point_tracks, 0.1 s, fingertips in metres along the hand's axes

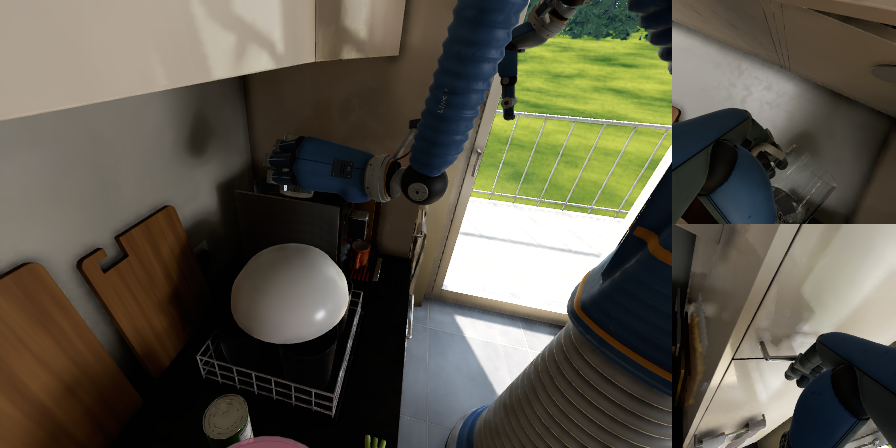R 426 -349 899, -4 85 53, -53 -47 71, 154, tips 26 -17 196, 37 167 198, 7 168 200, -22 168 194. L -80 -145 738, -42 -8 91, 89 16 42, 86, tips 27 -21 198, 36 -134 200, 7 -131 199, -22 -126 194. Camera 698, 4 -85 -53
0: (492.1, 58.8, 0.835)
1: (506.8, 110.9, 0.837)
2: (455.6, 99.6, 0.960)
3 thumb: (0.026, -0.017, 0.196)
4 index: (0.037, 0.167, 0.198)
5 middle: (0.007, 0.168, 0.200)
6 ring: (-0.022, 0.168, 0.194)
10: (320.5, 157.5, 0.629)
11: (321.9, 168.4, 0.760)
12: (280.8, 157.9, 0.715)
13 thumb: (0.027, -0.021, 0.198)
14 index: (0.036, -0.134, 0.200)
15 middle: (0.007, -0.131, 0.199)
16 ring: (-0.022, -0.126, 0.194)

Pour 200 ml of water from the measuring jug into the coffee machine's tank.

0: (492.2, 58.9, 0.835)
1: (506.9, 110.9, 0.837)
2: (455.6, 99.7, 0.960)
4 index: (0.037, 0.167, 0.199)
10: (304.7, 146.0, 0.662)
11: (298.9, 162.0, 0.787)
12: (265.6, 150.2, 0.739)
13 thumb: (0.030, -0.051, 0.194)
14 index: (0.036, -0.115, 0.199)
15 middle: (0.007, -0.121, 0.197)
16 ring: (-0.022, -0.124, 0.193)
